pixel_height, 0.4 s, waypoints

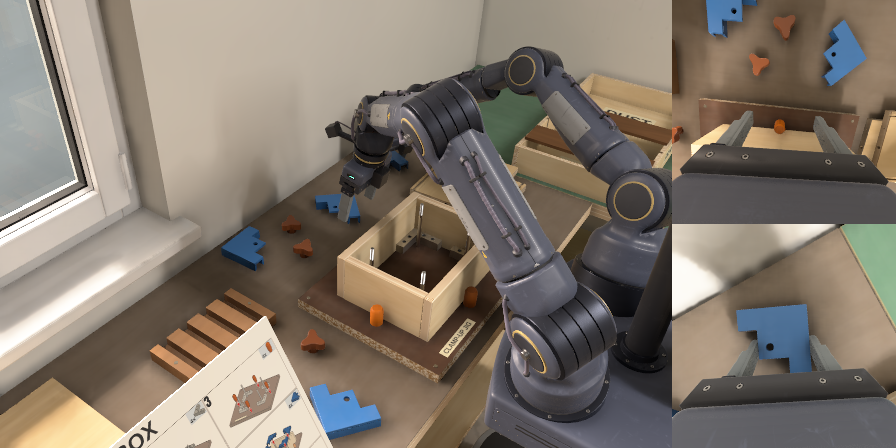R 146 900 1486, -20 91 36, 87 0 49, 69. L 48 777 1105, -16 98 12, 58 0 81, 87. Base. Camera 908, 0 60 80, 100 -1 0

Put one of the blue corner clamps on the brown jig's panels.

R395152066500492501485 L291213108509499513500 B500500500
